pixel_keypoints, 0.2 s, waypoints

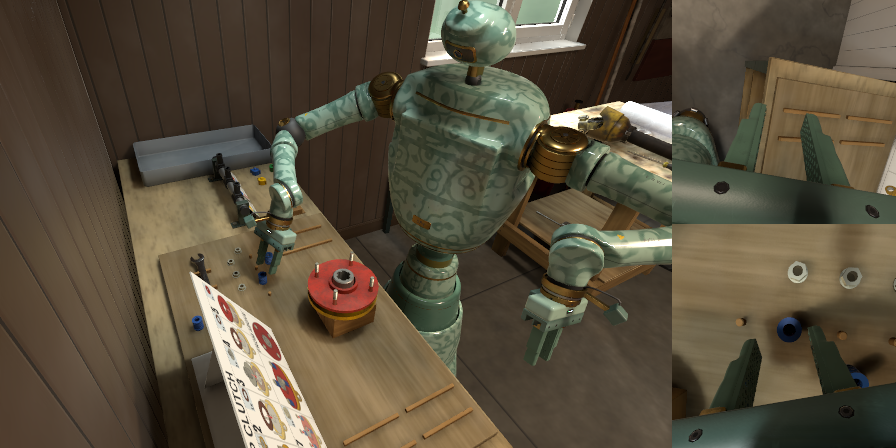R -190 112 1076, -30 89 34, -73 -44 52, 42. L 373 241 724, -15 94 31, -86 3 -50, 32. Base. Camera 832, 5 -79 -61

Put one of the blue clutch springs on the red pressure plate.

R439508509 L721608500691697500708689500 B500500500
